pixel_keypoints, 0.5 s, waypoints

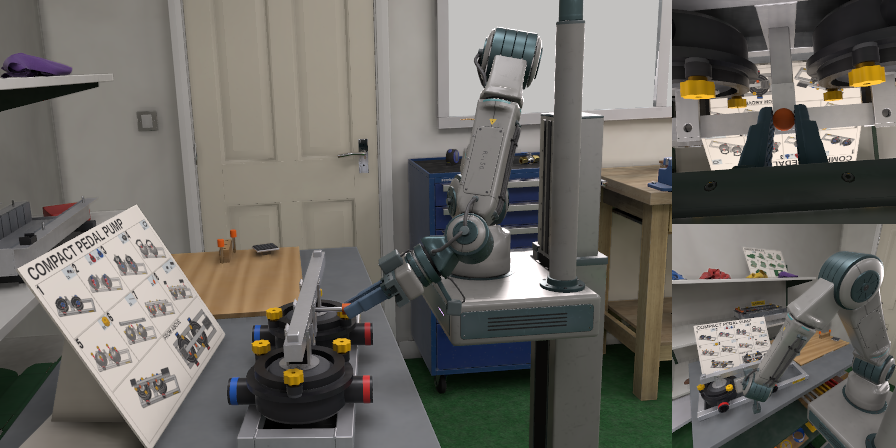R 28 139 1169, -84 52 15, -3 22 -97, 17. Base. Camera 1399, -4 -97 -22

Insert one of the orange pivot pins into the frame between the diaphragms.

R574568506513621493512625507 B500500500
